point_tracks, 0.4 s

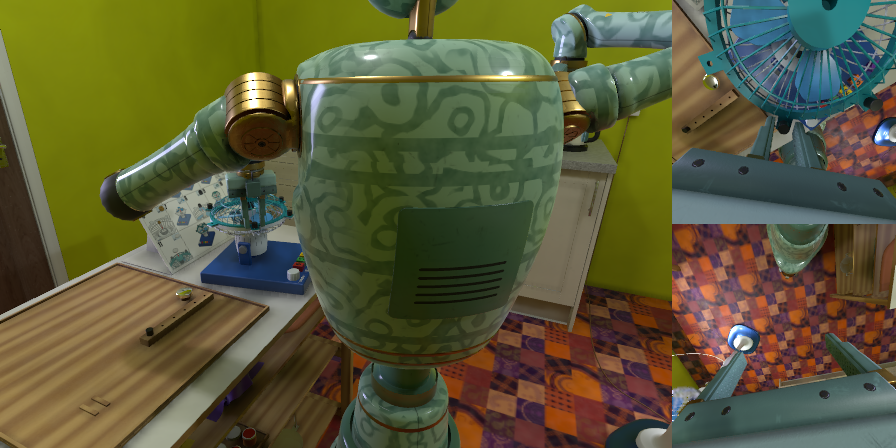R 483 -201 937, -1 92 39, -91 -17 37, 110. L -197 -5 1023, 0 92 38, 95 -12 28, 26. Base. Camera 573, 0 -92 -38
0: (564.9, 75.1, 0.891)
1: (586.3, 134.9, 0.913)
2: (521.4, 129.9, 0.961)
10: (249.4, 172.9, 0.977)
11: (262.9, 219.7, 1.030)
12: (244.0, 222.0, 1.017)
base: (0.000, 0.000, 0.000)

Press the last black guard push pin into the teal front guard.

0: (564.8, 75.2, 0.891)
1: (586.2, 134.9, 0.913)
2: (521.4, 129.9, 0.962)
10: (248.1, 164.2, 0.967)
11: (261.8, 212.0, 1.019)
12: (242.6, 214.2, 1.006)
